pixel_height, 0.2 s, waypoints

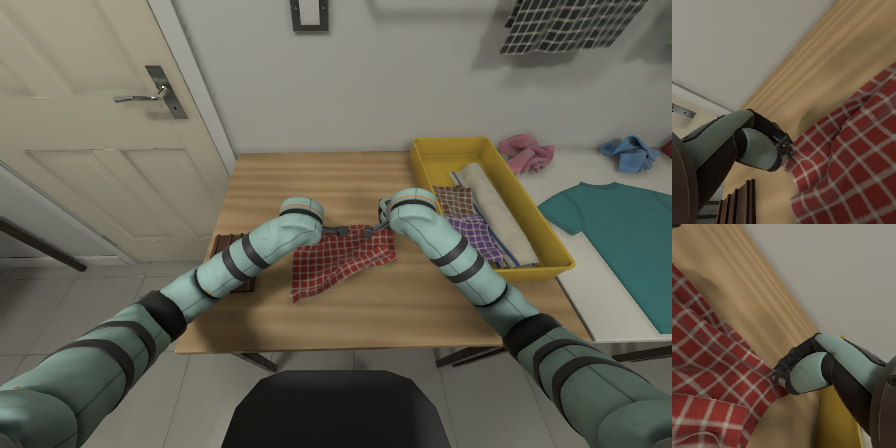R 124 507 371, 5 100 4, -7 -3 100, 0, tips 15 38 103, 18 47 105, 4 42 103. L -77 511 351, -4 100 1, 23 2 -97, 0, tips 12 -42 101, 18 -49 105, 3 -46 104. Base. Head 0 46. Camera 550, 0 81 59, 100 0 0

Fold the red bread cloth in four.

R384222047501500501500t503527484i499478489m500493496 L305229044500501500500t505478487i498522489m501509496 B500500500
